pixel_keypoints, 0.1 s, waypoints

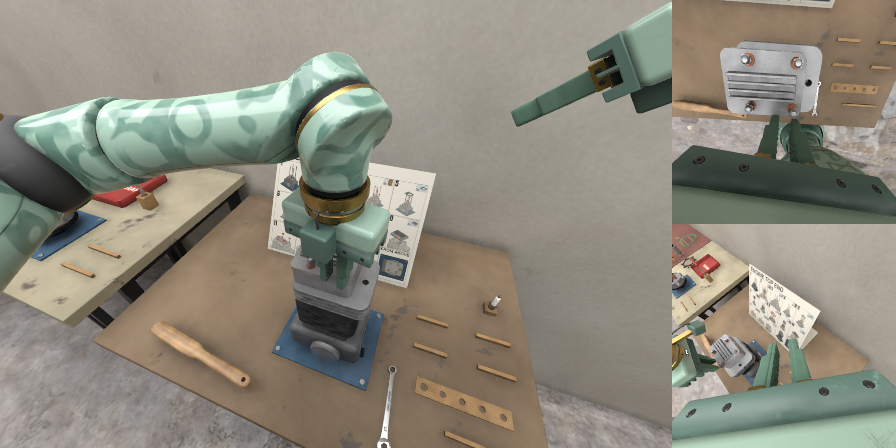R 232 -134 298, -40 13 91, 82 -39 42, 15. L -2 70 345, 0 75 66, 87 33 -37, 15. Base. Head 0 41. Camera 568, 0 -75 -66

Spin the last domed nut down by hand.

R862205501685337501700328501 L490466513504576513480566502 B500500500 E498500
